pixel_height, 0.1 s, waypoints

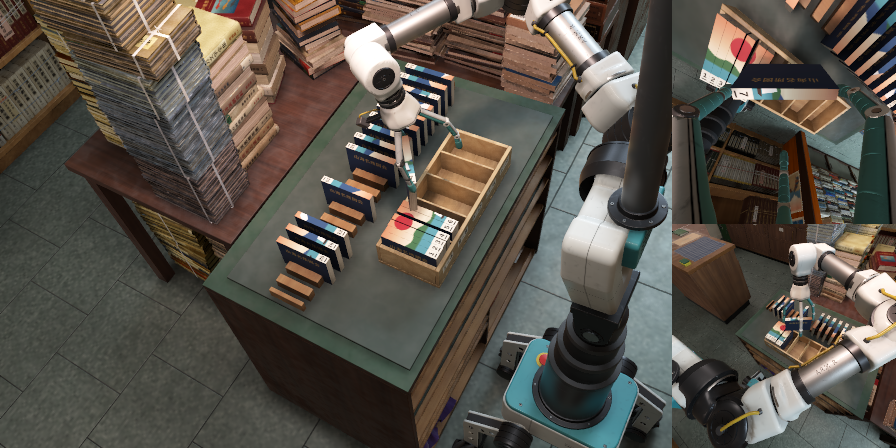R 32 1151 974, 30 95 3, 41 -15 90, 154, tips 0 -87 199, 76 45 200, -65 37 203. Base. Camera 1397, -12 81 57, 99 15 0

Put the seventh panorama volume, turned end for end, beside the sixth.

R432155247500463499485t500508502i490490503m500500500 B500499500
